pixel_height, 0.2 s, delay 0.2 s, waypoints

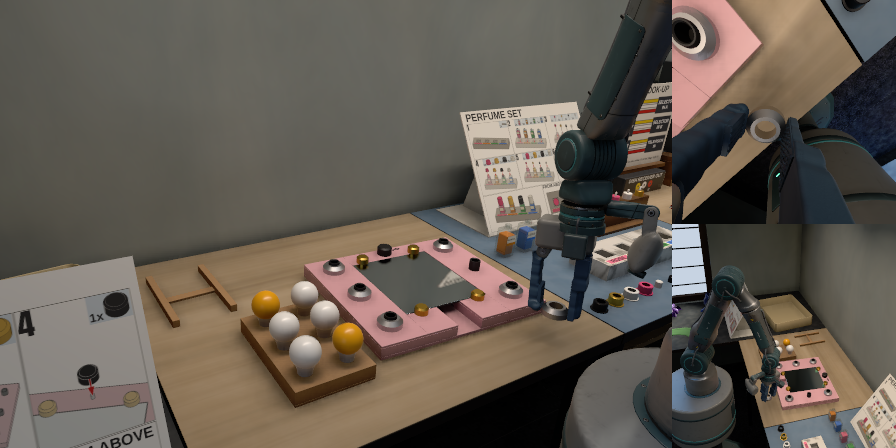R 388 451 741, 3 99 -13, 85 -9 -52, 40. Base. Camera 514, 1 39 92, 100 -4 0

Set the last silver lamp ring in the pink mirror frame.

R529273083500500500461 B499500500
